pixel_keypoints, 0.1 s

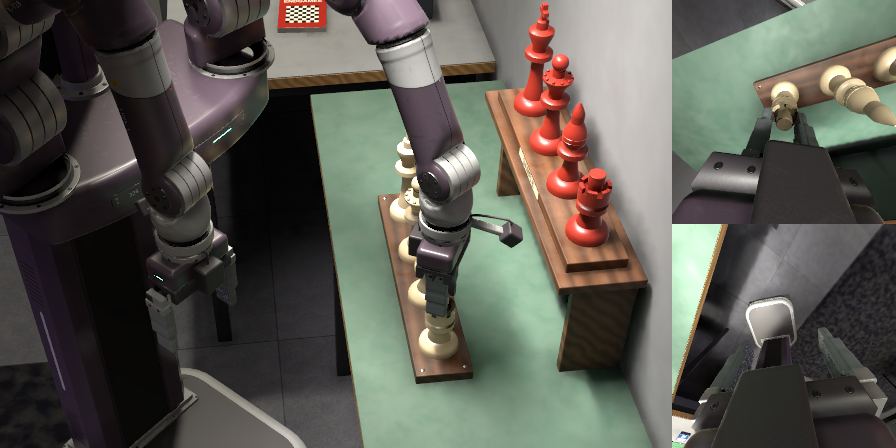R -178 119 1321, 2 75 66, -64 52 -57, 94. L 148 102 1450, 3 75 66, 38 -62 69, 34. Base. Camera 1163, -2 -75 -66

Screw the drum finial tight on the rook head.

R351534500 L607512500602587501605628499 B500500500
